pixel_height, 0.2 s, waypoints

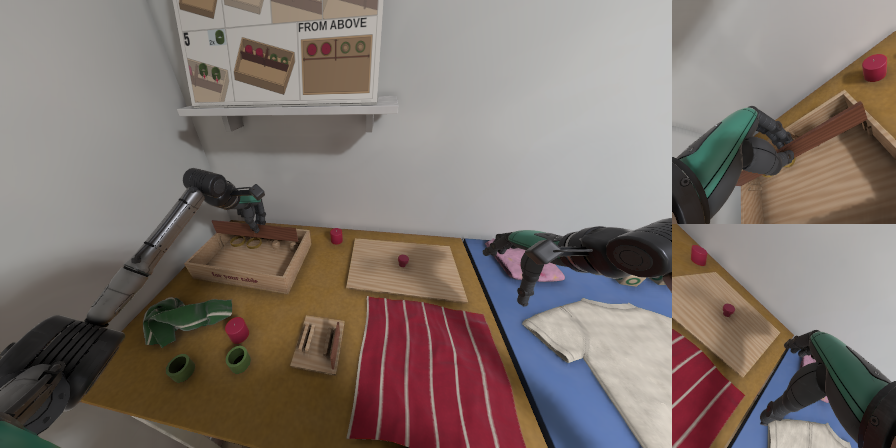R 331 363 313, -2 99 11, -2 -11 99, 96, tips 15 -12 123, 21 106 124, 4 106 125, -13 107 122, -28 104 102. L -248 384 532, -1 100 2, -18 2 -98, 0, tips 15 -39 124, 24 -54 125, 7 -55 125, -10 -42 56, -22 -42 51. Base. Head 14 26. Camera 491, -2 58 81, 100 4 0

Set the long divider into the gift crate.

R504272129500500499500t500500500i500500500r500500500l500500500 L258228100505498502499t501490497i499506498m499506497r500501501l500500500 B500500500
